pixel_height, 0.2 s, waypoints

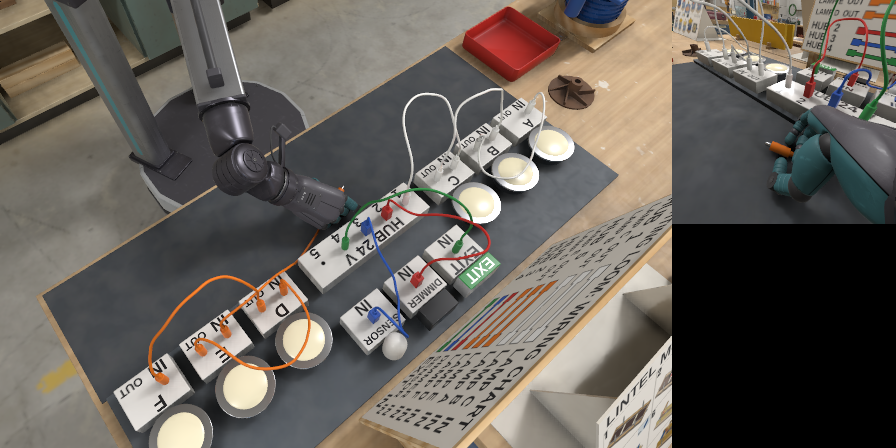R 10 772 486, 26 85 46, 87 0 -49, 8, tips 18 29 104, 18 67 105, 7 36 87, -8 31 78, -18 32 71. Base. Camera 769, 1 87 49, 100 -1 0

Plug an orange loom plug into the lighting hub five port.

R336199000500500500494t500505500i500496500m499500500r500499499l501501500 B500500500
